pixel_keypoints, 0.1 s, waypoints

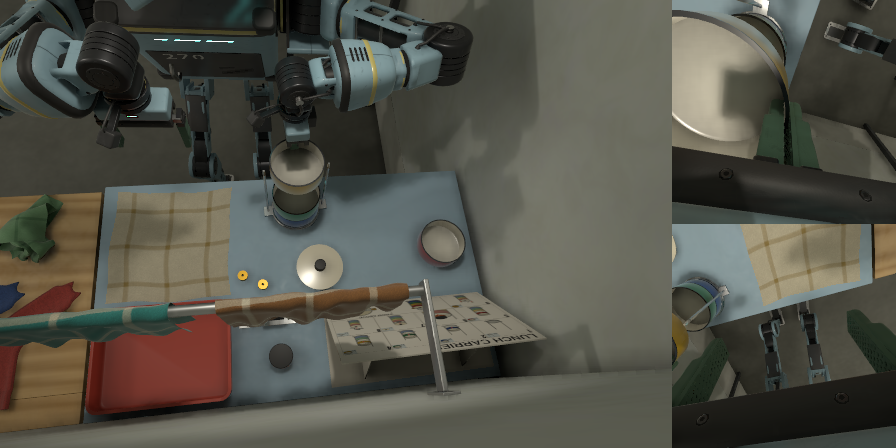R -336 -156 787, -10 36 93, -99 2 -11, 110. L -98 -189 985, -11 35 93, -18 -93 33, 3. Base. Camera 1106, 10 -36 -93

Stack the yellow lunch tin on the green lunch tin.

R296312499 L458348544456387538458396540
